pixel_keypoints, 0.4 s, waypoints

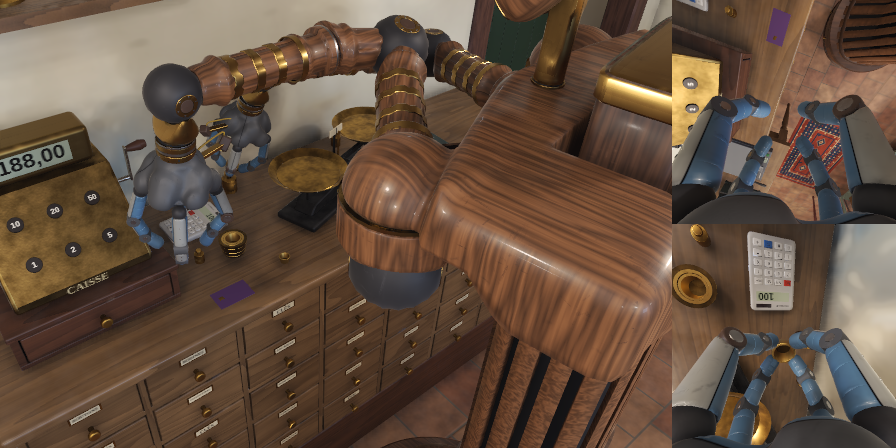R -253 -148 1488, -33 62 71, 8 -73 68, 28, tips 0 -24 178, 24 0 178, -1 24 178, -24 0 178. L -265 24 1042, -13 74 67, 97 -4 23, 59, tips 0 40 179, 39 0 179, 0 -39 179, -39 0 178. Base. Camera 973, 2 -78 -62

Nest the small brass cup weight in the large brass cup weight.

R396401449393469453395455448t500505498i493499497m501493497r506500497 L342438500367518499323521501t500500500i500500500m500500500r501500499 B500500500
